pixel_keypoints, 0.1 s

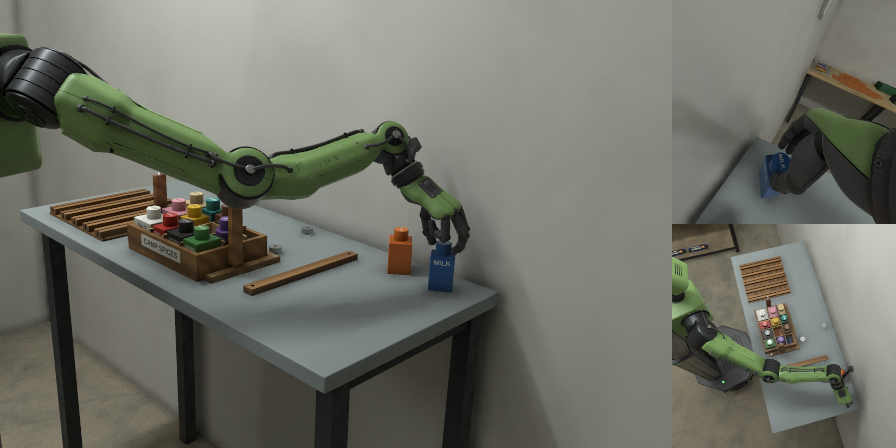R 207 35 1374, 13 87 48, 75 23 -62, 40, tips 15 20 124, 23 74 125, 7 74 125, -10 40 66. Base. Camera 557, 4 -95 -32

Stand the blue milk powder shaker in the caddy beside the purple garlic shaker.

R603445501592522502621535499t500500500i500500500m500500500r500500500 B500500500
